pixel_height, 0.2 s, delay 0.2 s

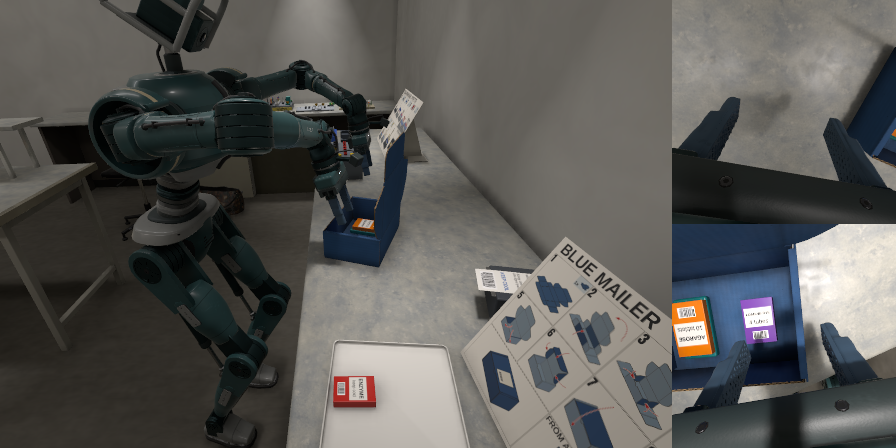R 8 414 827, 30 95 -8, -26 1 -97, 67. L 94 414 1170, 21 98 -3, -17 0 -99, 80. Base. Camera 551, -2 47 88, 100 4 0

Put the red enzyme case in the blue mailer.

R334231135501491507500 L367166137500500500500 B500500500
